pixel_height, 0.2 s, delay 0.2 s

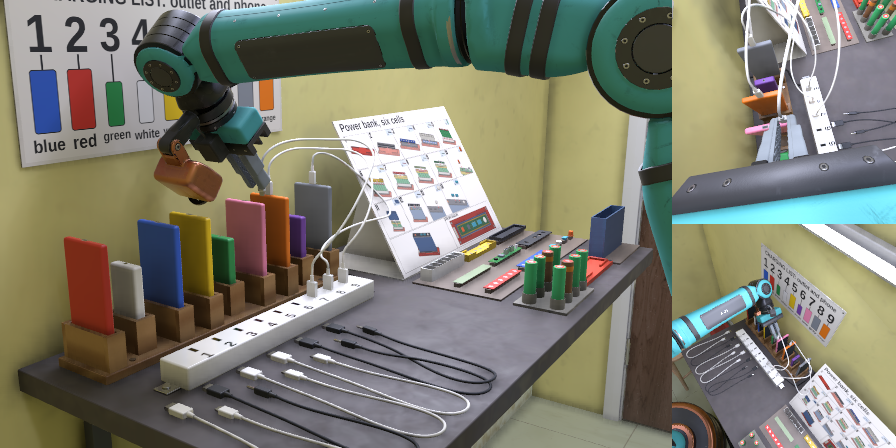R -117 178 1026, 36 79 49, 81 0 -59, 11. Base. Camera 384, 0 23 97, 100 1 0

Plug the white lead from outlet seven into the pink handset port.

R247176206500500500489 B500500500
